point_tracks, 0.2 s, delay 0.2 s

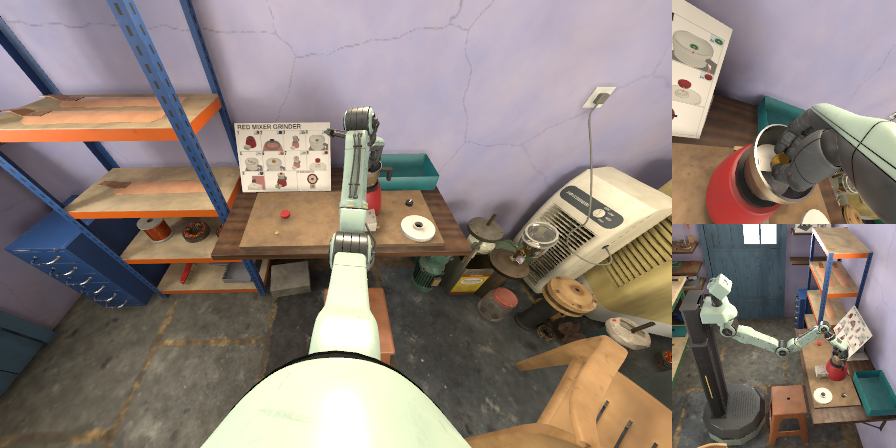R 108 -211 841, 2 65 76, 47 -68 56, 16, tips 19 39 148, 31 73 150, 8 75 150, -14 51 68. Base. Head 0 46. Camera 665, 0 -69 -72
0: (366.5, 136.8, 0.749)
1: (361.8, 169.4, 0.831)
2: (365.7, 164.3, 0.851)
3: (0.019, 0.039, 0.148)
4: (0.031, 0.073, 0.150)
5: (0.008, 0.075, 0.150)
6: (-0.014, 0.051, 0.068)
base: (0.000, 0.000, 0.000)
head: (-0.001, 0.803)

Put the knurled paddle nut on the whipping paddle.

0: (364.9, 136.3, 0.753)
1: (361.3, 167.8, 0.838)
2: (366.0, 166.0, 0.845)
3: (0.020, 0.052, 0.144)
4: (0.029, 0.067, 0.148)
5: (0.008, 0.067, 0.147)
head: (-0.004, 0.803)
